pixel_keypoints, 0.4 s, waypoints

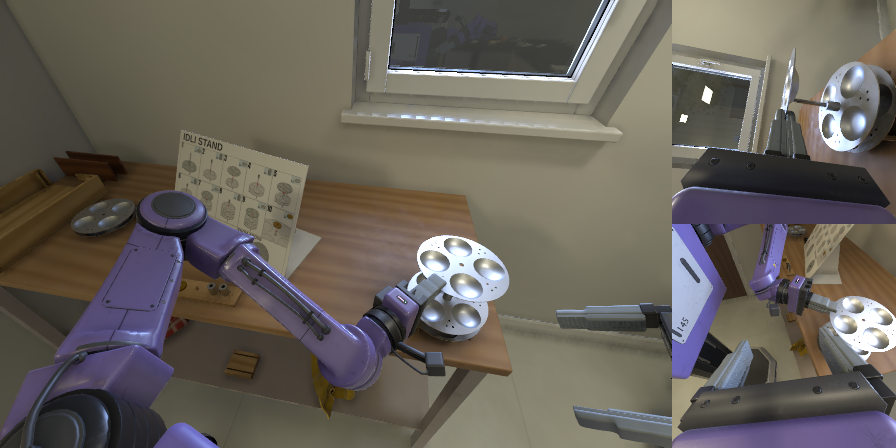R 267 153 311, -76 20 62, 32 -71 63, 94. L 179 109 513, 76 -39 52, -4 77 64, 1. Base. Head 27 41. Camera 1412, 0 -75 -66

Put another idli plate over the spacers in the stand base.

R892728500 L553653530595601522597593529
